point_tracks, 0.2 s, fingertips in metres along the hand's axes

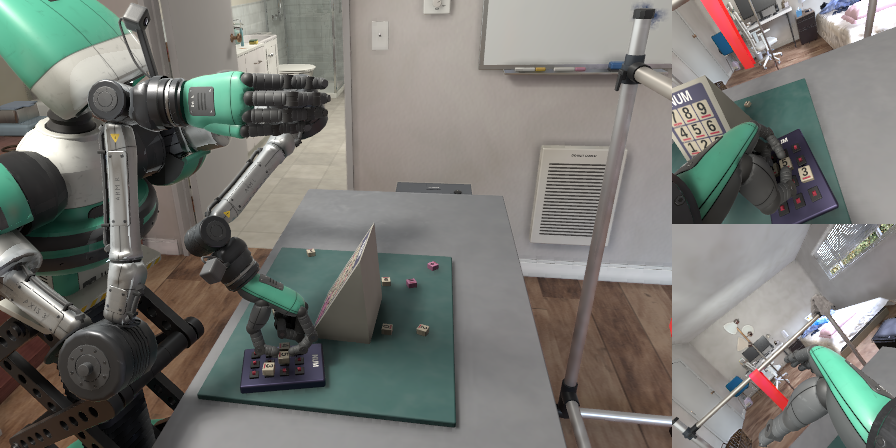R -52 -172 678, 85 -14 52, 53 20 -82, 96, tips 15 -12 123, 21 106 124, 4 106 125, -13 107 122, -28 104 102. L -80 207 822, 4 98 19, -99 5 -9, 5, tips 18 -32 107, 18 -60 108, 7 -45 64, -10 -42 58, -22 -41 52. Camera 575, -4 -90 -43
0: (202.9, 89.0, 0.616)
1: (274.4, 88.7, 0.726)
2: (317.2, 88.0, 0.631)
3 thumb: (0.015, -0.012, 0.123)
4 index: (0.021, 0.106, 0.124)
5 middle: (0.004, 0.106, 0.125)
6 ring: (-0.013, 0.107, 0.122)
7 little: (-0.028, 0.104, 0.102)
10: (279.4, 282.3, 0.799)
11: (275.6, 357.1, 0.821)
12: (291.9, 355.9, 0.823)
13 thumb: (0.018, -0.032, 0.107)
14 index: (0.018, -0.060, 0.108)
15 middle: (0.007, -0.045, 0.064)
16 ring: (-0.010, -0.042, 0.058)
17 little: (-0.022, -0.041, 0.052)

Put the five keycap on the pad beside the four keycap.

0: (202.8, 89.0, 0.616)
1: (274.2, 88.7, 0.726)
2: (317.0, 87.9, 0.631)
10: (279.4, 280.6, 0.798)
11: (275.1, 355.6, 0.820)
12: (292.4, 354.3, 0.822)
13 thumb: (0.018, -0.031, 0.107)
14 index: (0.018, -0.062, 0.107)
15 middle: (0.007, -0.045, 0.065)
16 ring: (-0.010, -0.041, 0.058)
17 little: (-0.021, -0.040, 0.053)
